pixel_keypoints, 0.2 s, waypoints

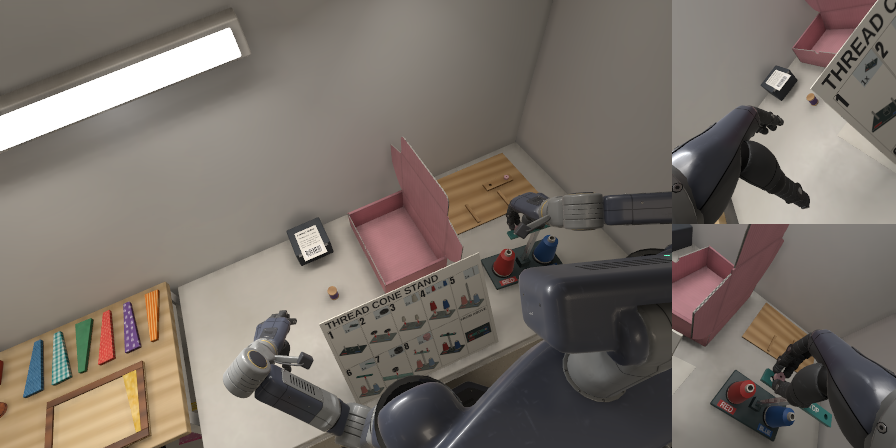R 455 9 994, 18 55 82, -34 -75 57, 7, tips 15 36 124, 24 57 126, 6 59 125, -10 43 56, -22 42 51. L -112 292 968, 18 55 82, -1 83 -55, 96, tips 15 12 123, 21 -106 124, 4 -106 125, -13 -107 122, -28 -104 102. Base. Camera 1151, -18 -55 -82

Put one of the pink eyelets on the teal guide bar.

R690462503682509505677501501t501512496i498493498m500495498r500500500l501499501 L438653500 B500500500
